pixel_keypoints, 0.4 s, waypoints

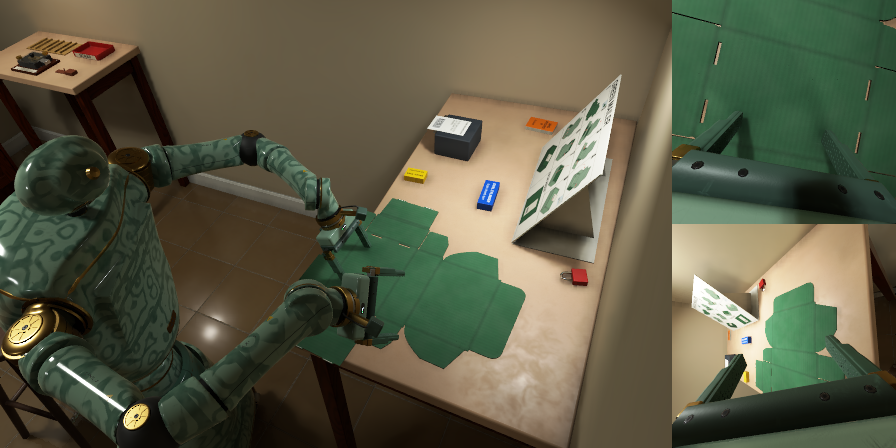R 110 154 965, 75 8 65, -10 100 -1, 110. L 48 89 1286, 44 76 48, -52 65 -56, 110. Base. Camera 983, -12 -71 -69

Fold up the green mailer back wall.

R510621500 L497500506505581505530528505
